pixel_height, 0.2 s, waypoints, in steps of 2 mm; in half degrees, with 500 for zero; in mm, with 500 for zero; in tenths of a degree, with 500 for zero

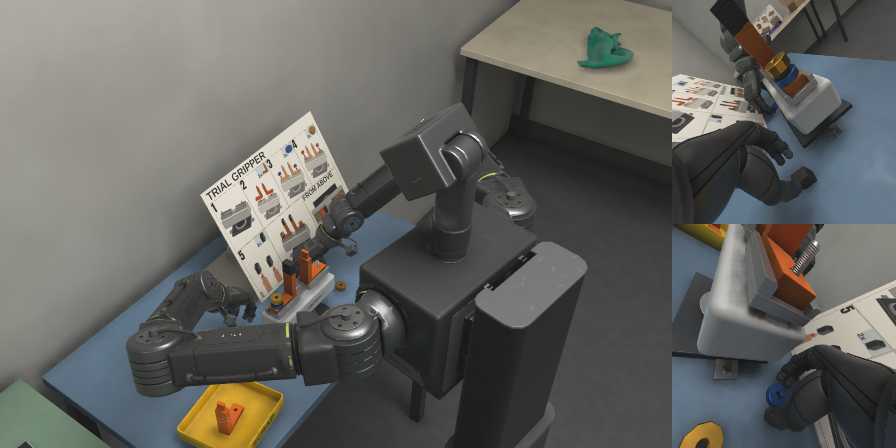R -74 1263 1273, 0 100 0, -97 0 -24, 33, tips 13 16 105, 20 62 106, 5 62 105, -9 34 56, -18 33 50. L -218 1222 1098, 0 100 0, -58 0 -81, 27, tips 12 -20 104, 20 -59 106, 5 -59 105, -8 -34 55, -18 -33 50. Base. Camera 2035, 0 65 76, 100 1 0

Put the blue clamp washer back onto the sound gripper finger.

R308278386500500500499t500502500i500498500m500499500r500500500l500500500 L240321407500500500501t500500500i500500500m500500500r500500500l500500500 B500500500
